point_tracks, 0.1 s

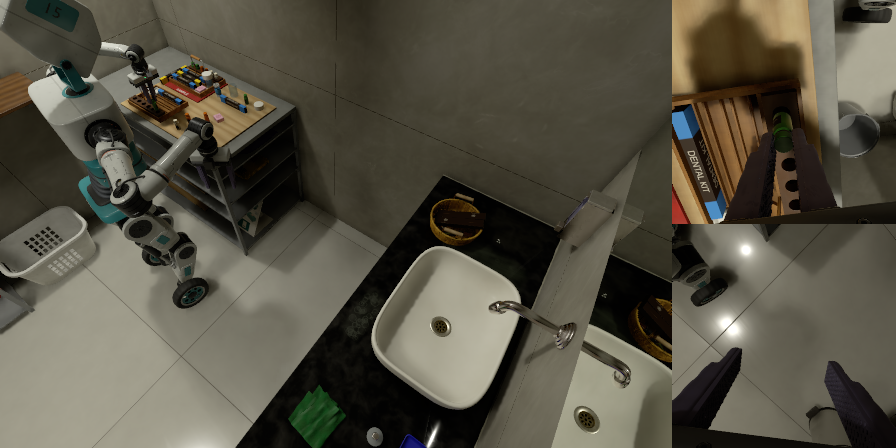R -435 -149 1318, -2 59 80, 100 0 2, 87. L -942 -636 1785, -15 51 85, -59 64 -49, 18. Base. Camera 2007, 1 -60 -80
0: (211.6, 160.0, 1.221)
1: (205.9, 183.5, 1.317)
2: (234.2, 183.5, 1.319)
10: (143.8, 78.8, 1.683)
11: (148.0, 100.6, 1.776)
12: (154.3, 97.2, 1.795)
base: (0.000, 0.000, 0.000)

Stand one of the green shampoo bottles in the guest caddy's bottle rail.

0: (211.5, 160.0, 1.222)
1: (205.9, 183.5, 1.317)
2: (234.2, 183.5, 1.319)
10: (144.1, 79.6, 1.686)
11: (148.4, 101.3, 1.780)
12: (154.4, 97.9, 1.797)
